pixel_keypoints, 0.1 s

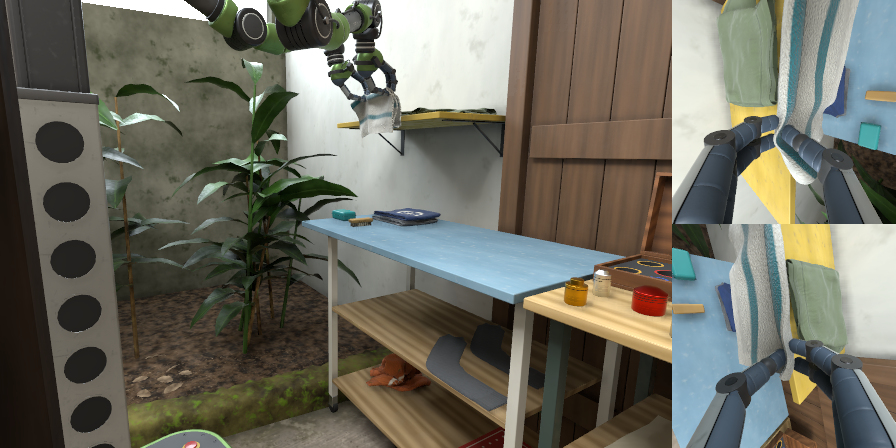R 163 -427 1299, 55 54 63, 64 -76 11, 1, tips 0 -4 146, 12 13 147, -12 16 147. L 100 -456 1456, 70 63 34, -63 77 -12, 1, tips 0 5 147, 12 -13 146, -12 -13 146. Base. Camera 1073, 0 -98 -18

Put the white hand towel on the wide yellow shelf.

R531254498548302499550298498t500527483i500478490m500478491 L503271499526311499527307498t500473483i500519492m500519491 B504504504
